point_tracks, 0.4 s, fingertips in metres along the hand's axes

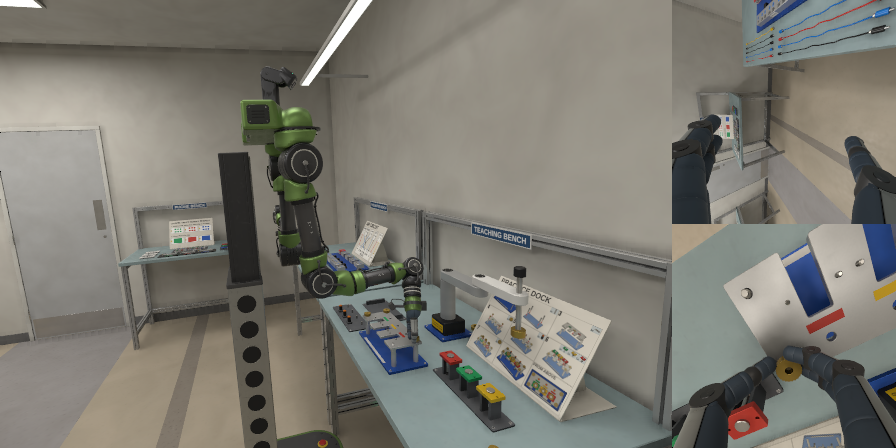R 272 397 1214, 6 98 18, 13 -19 97, 16, tips 0 -17 143, 12 8 143, -12 24 147. L -296 101 1939, -15 46 88, 17 89 -43, 126, tips 0 75 145, 12 -74 147, -12 -74 147. Base. Camera 1522, -6 -99 -16
0: (411.8, 303.9, 1.192)
1: (413.0, 338.6, 1.197)
2: (412.0, 333.5, 1.231)
3 thumb: (0.000, -0.017, 0.143)
4 index: (0.012, 0.008, 0.143)
5 middle: (-0.012, 0.024, 0.147)
10: (282.6, 231.7, 1.834)
11: (283.6, 253.0, 1.908)
12: (280.8, 229.4, 1.971)
13 thumb: (0.000, 0.075, 0.145)
14 index: (0.012, -0.074, 0.147)
15 middle: (-0.012, -0.074, 0.147)
base: (0.000, 0.000, 0.000)

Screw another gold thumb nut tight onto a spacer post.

0: (414.5, 296.9, 1.168)
1: (416.4, 334.3, 1.160)
2: (414.1, 325.3, 1.221)
3 thumb: (0.000, -0.028, 0.145)
4 index: (0.012, 0.032, 0.146)
5 middle: (-0.012, 0.032, 0.147)
10: (282.7, 231.7, 1.834)
11: (283.7, 253.0, 1.908)
12: (280.9, 229.3, 1.970)
